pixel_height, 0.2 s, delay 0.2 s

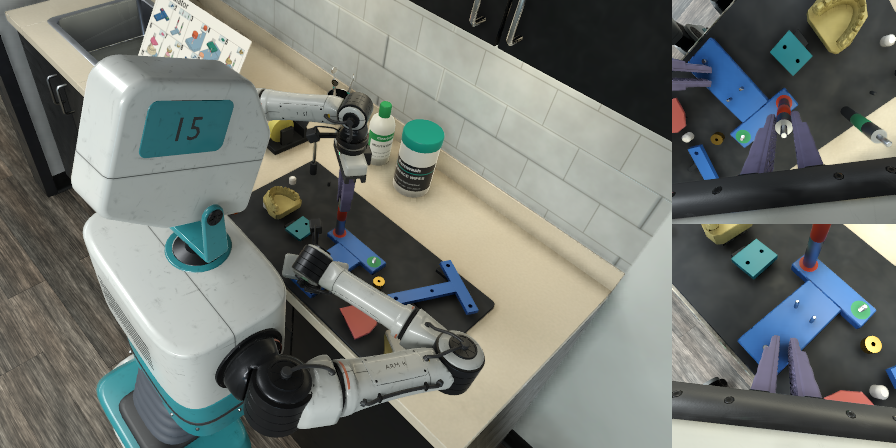R 50 1033 808, 9 83 55, 99 0 -15, 14. L 100 941 962, 0 100 0, -19 0 98, 22. Base. Camera 1073, 6 73 69, 100 -9 0

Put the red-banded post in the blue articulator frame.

R318278032498500500500 L343202127500523500511 B500500500
